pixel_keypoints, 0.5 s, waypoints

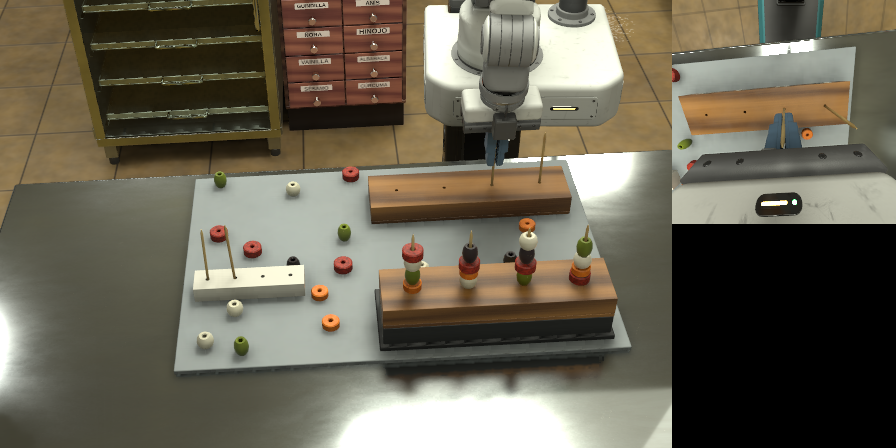R 242 -104 1524, 3 65 76, 100 -5 0, 3. Camera 1930, -4 -76 -65

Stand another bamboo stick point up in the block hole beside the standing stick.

R663324507650410507662409507
